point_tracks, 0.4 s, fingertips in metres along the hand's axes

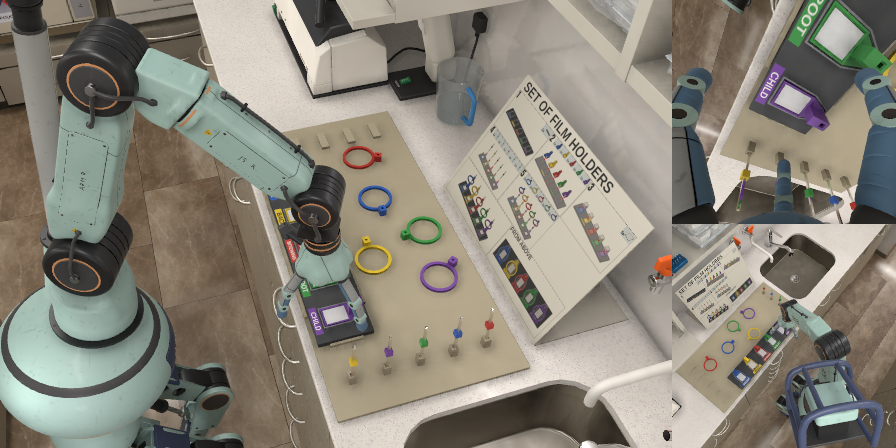R -16 131 1245, 4 68 73, 95 -25 18, 142, tips 0 -81 147, 69 40 147, -70 40 147. Base. Camera 1086, -1 -68 -74
0: (322.4, 253.6, 1.157)
1: (281.3, 310.3, 1.231)
2: (369.4, 285.5, 1.260)
3 thumb: (0.000, -0.081, 0.147)
4 index: (0.069, 0.040, 0.147)
5 middle: (-0.070, 0.040, 0.147)
base: (0.000, 0.000, 0.000)

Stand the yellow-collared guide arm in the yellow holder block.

0: (323.4, 249.9, 1.145)
1: (290.3, 304.8, 1.222)
2: (362.7, 285.0, 1.245)
3 thumb: (0.000, -0.064, 0.147)
4 index: (0.053, 0.030, 0.147)
5 middle: (-0.053, 0.031, 0.147)
